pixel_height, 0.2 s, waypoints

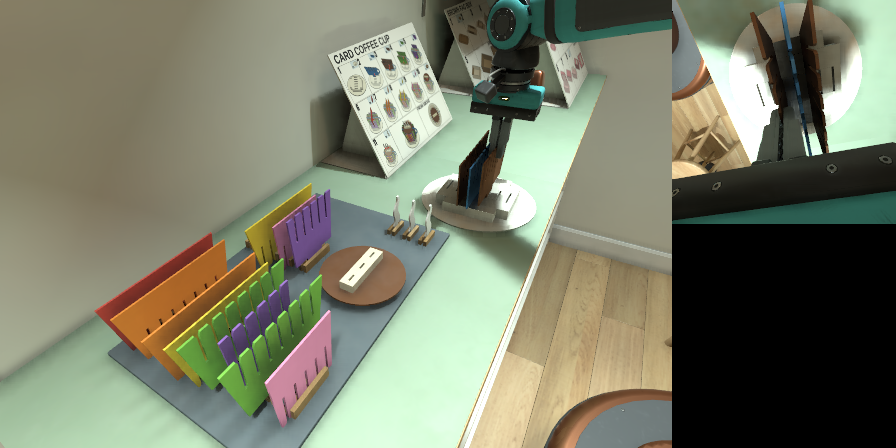R 290 341 711, 0 100 0, -84 0 54, 2. Camera 462, -3 57 82, 100 5 0

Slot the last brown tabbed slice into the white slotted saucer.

R495154110500500499498
